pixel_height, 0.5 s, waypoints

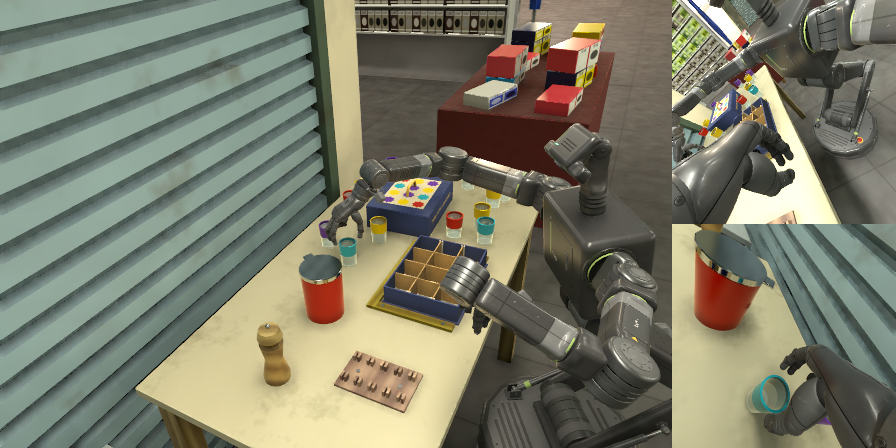R -33 867 1327, 0 100 1, -96 0 -27, 68, tips 15 5 124, 24 88 125, 6 89 125, -10 40 66, -22 39 59. L 251 779 812, 0 100 0, -46 0 -89, 10, tips 14 -35 124, 24 -60 125, 6 -59 125, -10 -40 66, -22 -39 60. Base. Camera 970, -4 52 85, 100 8 0

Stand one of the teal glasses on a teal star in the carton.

R347243079499499499483t500509500i500490500m500490500r500500500l500500500 L478324191500500500501t500500500i500500500r500500500l500500500 B500500500
